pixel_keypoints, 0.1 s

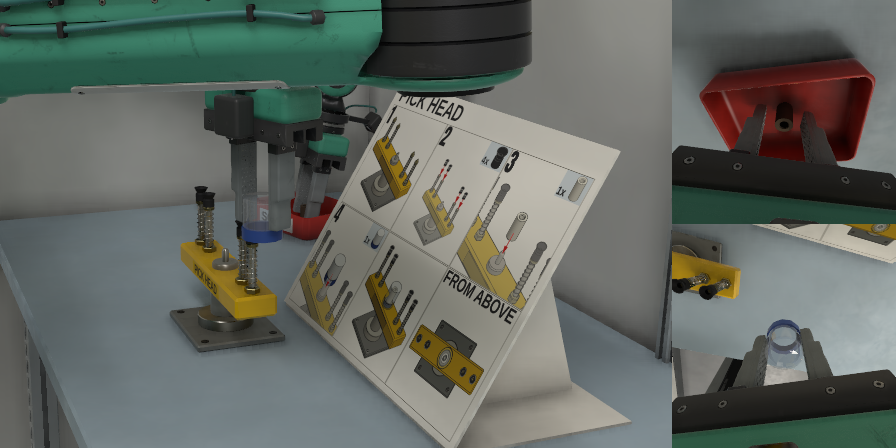R -68 -11 1046, -1 96 27, 72 20 -66, 35. L -44 -23 1689, -20 96 19, 38 25 -89, 38. Base. Camera 460, 2 -96 -27

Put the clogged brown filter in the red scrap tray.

R426290500410474497443487503 L486352499 B500500500
